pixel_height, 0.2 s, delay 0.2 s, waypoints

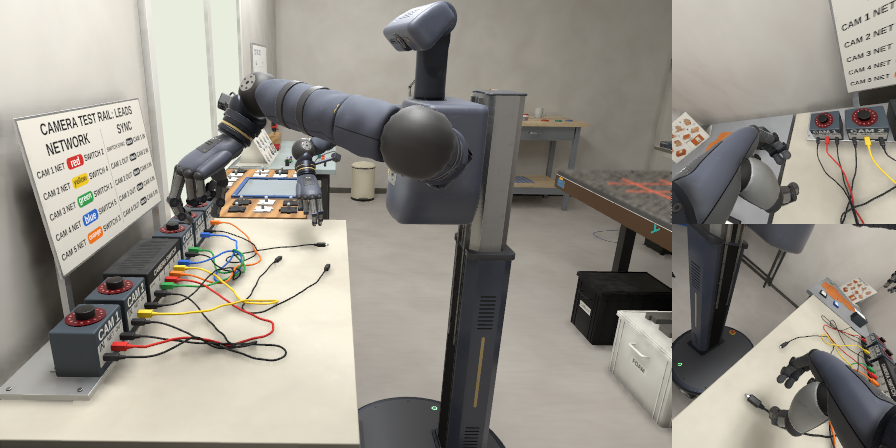R -55 453 1436, 7 100 1, 16 0 -99, 33, tips 15 23 124, 23 71 125, 6 71 125, -10 41 66, -21 39 59. L -225 243 797, -5 100 6, 81 0 59, 33, tips 15 -22 124, 23 -71 125, 6 -71 125, -10 -40 66, -22 -39 59. Base. Camera 544, 0 31 95, 100 -1 0

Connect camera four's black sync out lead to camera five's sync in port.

R318231049500515500501t499500500i500500500m500500500r500500500l500500500 L200212300500498499499t500500501i500501500m500500500r500500500l500500499 B500500500
